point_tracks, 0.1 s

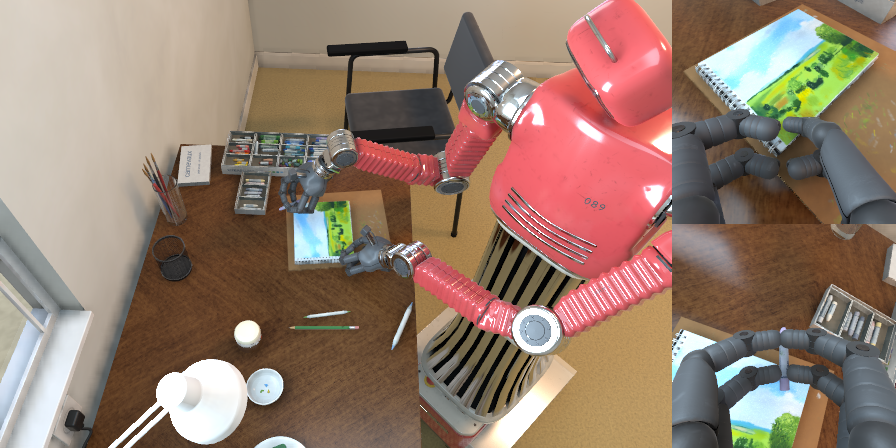R -130 -54 1474, -62 56 56, -41 -83 37, 0, tips 18 -9 130, 18 4 131, -18 10 131, -18 -10 131. L 36 71 1465, -60 -6 80, 67 -59 45, 2, tips 0 6 146, 18 -12 108, -18 -11 109, -18 11 108. Camera 1992, 1 -60 -80
0: (313.4, 176.3, 1.407)
1: (288.5, 206.1, 1.470)
2: (285.7, 200.1, 1.478)
3: (0.018, -0.009, 0.130)
4: (0.018, 0.004, 0.131)
5: (-0.018, 0.010, 0.131)
6: (-0.018, -0.010, 0.131)
10: (378.0, 254.0, 1.369)
11: (351.2, 247.0, 1.470)
12: (345.9, 252.0, 1.460)
13: (0.000, 0.006, 0.146)
14: (0.018, -0.012, 0.108)
15: (-0.018, -0.011, 0.109)
16: (-0.018, 0.011, 0.108)

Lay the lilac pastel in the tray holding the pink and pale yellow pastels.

0: (300.3, 166.4, 1.414)
1: (277.5, 192.5, 1.491)
2: (275.5, 186.1, 1.498)
3: (0.018, -0.006, 0.129)
4: (0.018, 0.002, 0.129)
5: (-0.018, 0.007, 0.129)
6: (-0.018, -0.007, 0.129)
10: (378.2, 254.5, 1.372)
11: (352.4, 247.0, 1.475)
12: (345.6, 253.3, 1.462)
13: (-0.002, 0.013, 0.148)
14: (0.018, -0.011, 0.108)
15: (-0.018, -0.012, 0.109)
16: (-0.018, 0.012, 0.109)
